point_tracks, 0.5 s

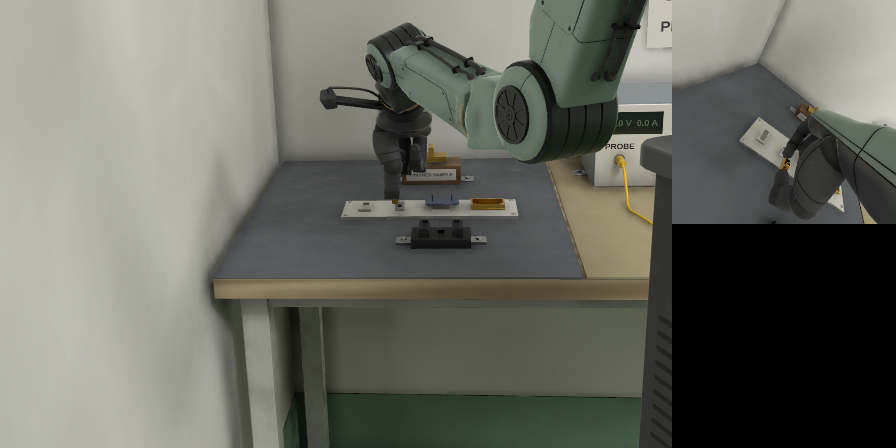R 88 -43 1441, 4 94 33, 12 -34 93, 11, tips 22 35 129, 24 76 131, 8 53 78, -14 50 69. Camera 1300, -5 -94 -33
0: (391.3, 116.1, 1.402)
1: (392.7, 197.6, 1.427)
2: (394.0, 191.2, 1.456)
3: (0.022, 0.035, 0.129)
4: (0.024, 0.076, 0.131)
5: (0.008, 0.053, 0.078)
6: (-0.014, 0.050, 0.069)

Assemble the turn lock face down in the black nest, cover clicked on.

0: (431.7, 129.2, 1.331)
1: (432.7, 213.5, 1.361)
2: (433.0, 209.1, 1.379)
3: (0.022, 0.037, 0.127)
4: (0.024, 0.072, 0.129)
5: (0.008, 0.053, 0.079)
6: (-0.014, 0.051, 0.069)
